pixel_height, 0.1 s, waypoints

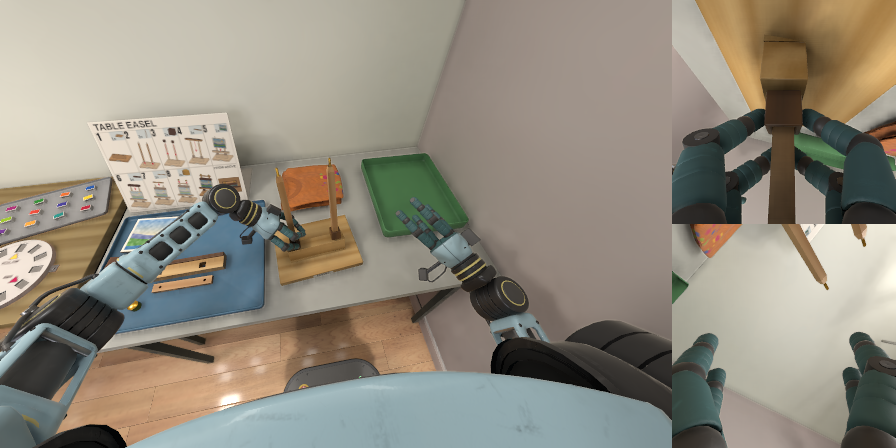R 179 387 316, -55 -14 83, -54 -70 -47, 112, tips 19 -66 131, 19 66 131, -19 66 131, -19 -66 131. L -109 538 350, 69 72 3, -27 22 94, 25, tips 19 20 130, 19 -21 131, -19 -7 127, -19 6 127. Base. Camera 637, 0 81 59, 100 0 0

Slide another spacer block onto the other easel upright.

R415211249500500500500t500500500i500500500m500500500r500500500 L296235100500500500508t500505500i500496500m500495500r500505500 B500500500
